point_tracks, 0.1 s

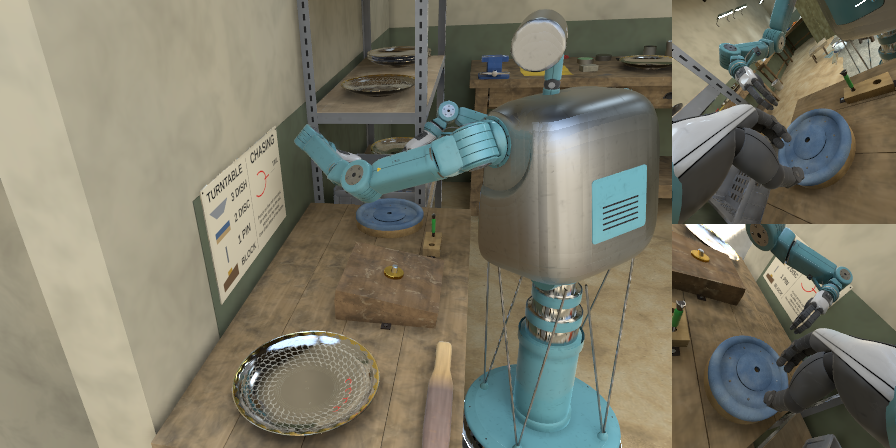R 254 -171 1772, -10 92 38, -92 6 -38, 42, tips 16 18 124, 23 75 125, 6 75 125. L 61 -122 1702, 22 84 50, -88 39 -27, 42, tips 15 -18 124, 24 -75 125, 6 -75 125. Base. Camera 811, -6 -89 -44
0: (417.6, 135.5, 1.726)
1: (420.0, 171.0, 1.784)
2: (403.8, 171.5, 1.760)
3: (0.016, 0.018, 0.124)
4: (0.023, 0.075, 0.125)
5: (0.006, 0.075, 0.125)
10: (346.3, 150.1, 1.643)
11: (345.8, 188.1, 1.694)
12: (362.8, 180.9, 1.710)
13: (0.015, -0.018, 0.124)
14: (0.024, -0.075, 0.125)
15: (0.006, -0.075, 0.125)
base: (0.000, 0.000, 0.000)

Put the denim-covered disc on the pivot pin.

0: (419.8, 148.0, 1.743)
1: (422.2, 182.8, 1.801)
2: (406.0, 183.4, 1.777)
4: (0.023, 0.075, 0.126)
5: (0.006, 0.076, 0.125)
10: (349.0, 162.9, 1.662)
11: (348.3, 200.1, 1.713)
12: (365.2, 192.9, 1.729)
